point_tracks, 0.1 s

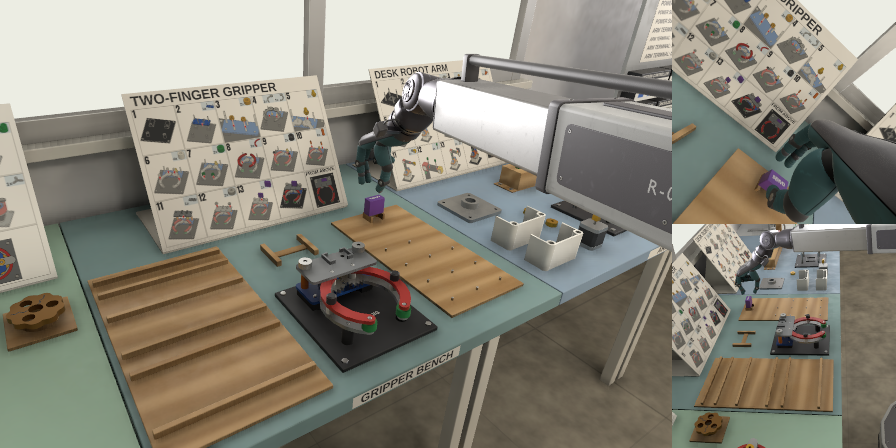R 74 -87 1031, -5 88 47, -55 -42 72, 32, tips 15 23 122, 24 70 123, 6 71 122, -9 31 78, -18 32 70. Base. Camera 510, 5 -88 -48
0: (376.2, 123.3, 0.974)
1: (378.9, 185.2, 1.012)
2: (363.5, 176.0, 1.050)
3: (0.015, 0.023, 0.122)
4: (0.024, 0.070, 0.123)
5: (0.006, 0.071, 0.122)
6: (-0.009, 0.031, 0.078)
7: (-0.018, 0.032, 0.070)
base: (0.000, 0.000, 0.000)

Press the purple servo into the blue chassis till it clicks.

0: (379.7, 128.3, 1.000)
1: (382.7, 188.6, 1.038)
2: (366.5, 179.1, 1.077)
3: (0.015, 0.023, 0.123)
4: (0.024, 0.072, 0.123)
5: (0.006, 0.073, 0.123)
6: (-0.008, 0.031, 0.078)
7: (-0.018, 0.032, 0.071)
